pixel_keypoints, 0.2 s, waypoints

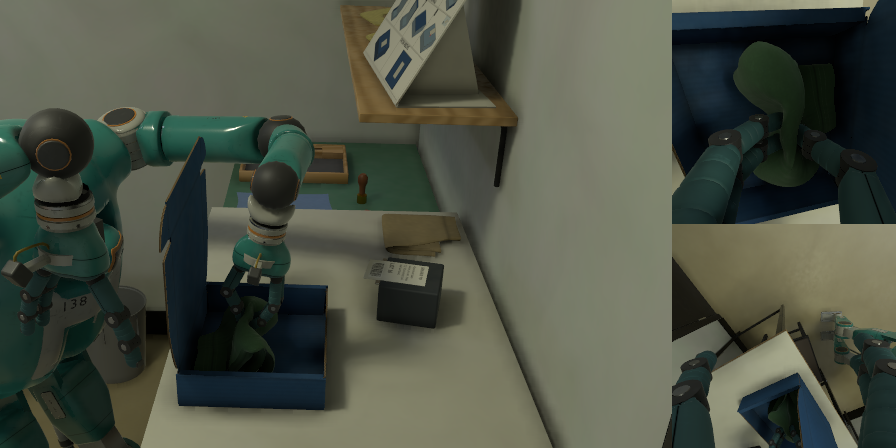R -293 129 872, -4 90 43, -90 -22 39, 126, tips 0 -75 146, 12 74 147, -12 74 147. L -137 150 1221, -20 88 42, -97 -24 3, 3, tips 0 15 146, 12 -5 148, -12 -5 147. Base. Camera 765, 4 -90 -43

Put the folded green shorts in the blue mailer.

R235528500297693500200640501 L440545507423639506434643506t500470484i500523487m500522488 B500500500
